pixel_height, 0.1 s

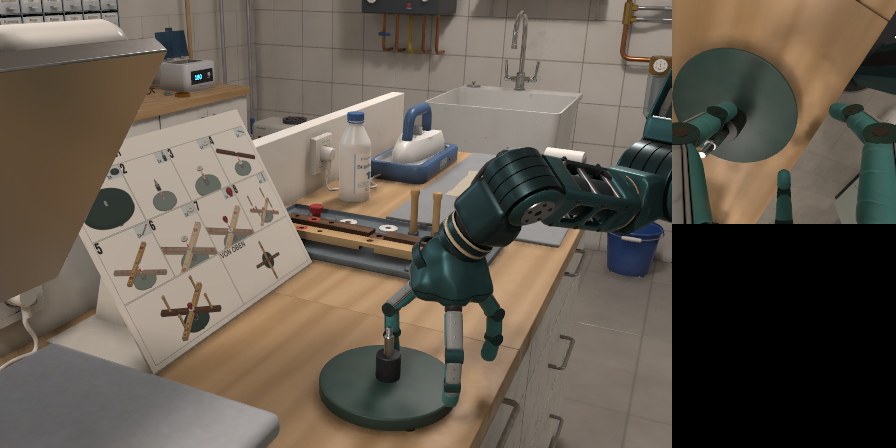R 133 430 724, 0 100 0, 84 0 -54, 116, tips 0 -67 152, 58 33 153, -57 33 152. Base. Camera 481, 0 33 94, 100 -1 0

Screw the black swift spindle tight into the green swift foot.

R441360051500500500499t500502500i500500499m500500500 B500500500
